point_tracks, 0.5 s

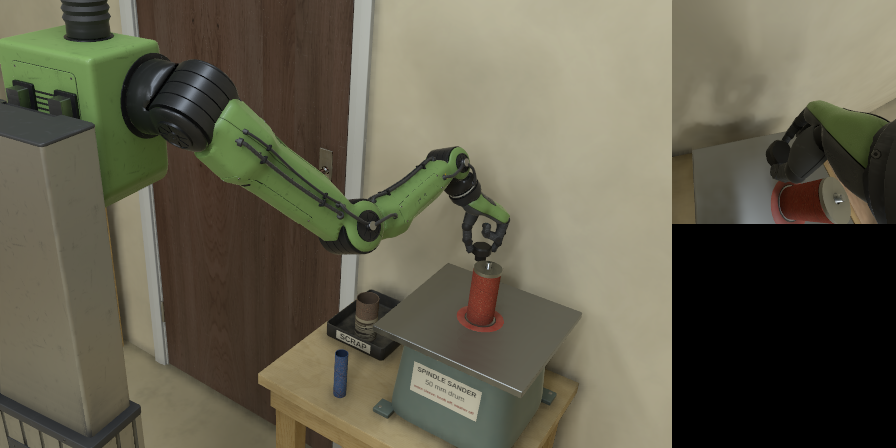R 310 47 1477, -4 89 46, 99 -3 15, 22, tips 15 20 124, 15 71 125, 7 44 65, -10 41 58. Base. Camera 1057, 4 -89 -46
0: (489.9, 194.0, 1.421)
1: (472.3, 245.9, 1.474)
2: (491.6, 245.1, 1.480)
3: (0.015, 0.020, 0.124)
4: (0.015, 0.071, 0.125)
5: (0.007, 0.044, 0.065)
6: (-0.010, 0.041, 0.058)
base: (0.000, 0.000, 0.000)

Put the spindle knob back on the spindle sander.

0: (497.9, 179.8, 1.337)
1: (481.7, 234.0, 1.395)
2: (496.0, 235.6, 1.392)
3: (0.016, 0.034, 0.121)
4: (0.017, 0.056, 0.122)
5: (0.007, 0.045, 0.063)
6: (-0.010, 0.042, 0.057)
